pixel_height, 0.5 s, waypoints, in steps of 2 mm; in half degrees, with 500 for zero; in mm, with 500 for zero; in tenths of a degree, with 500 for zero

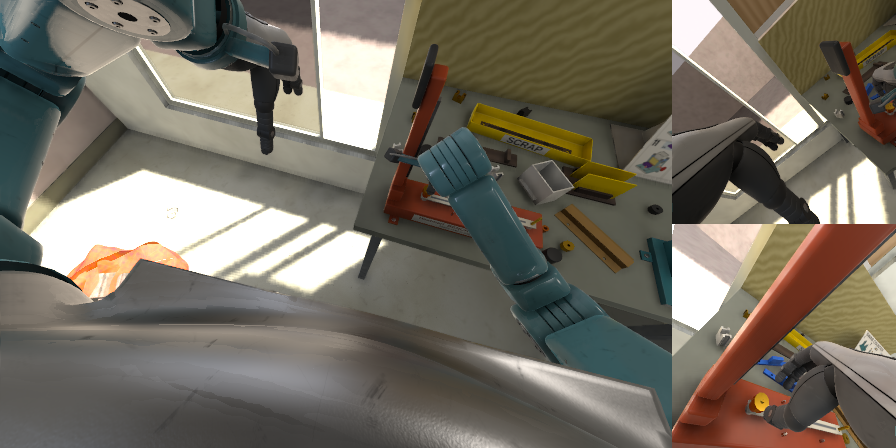R 220 446 314, 6 100 6, 65 -9 76, 35, tips 15 21 124, 24 72 126, 6 71 125. L -77 252 292, 0 100 0, -24 0 -97, 96, tips 15 12 123, 21 -106 124, 4 -106 125. Base. Camera 1359, 0 90 43, 100 0 0

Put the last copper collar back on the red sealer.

R532194462495477503501t500500500i500500500m500499500 L281113553 B500500500
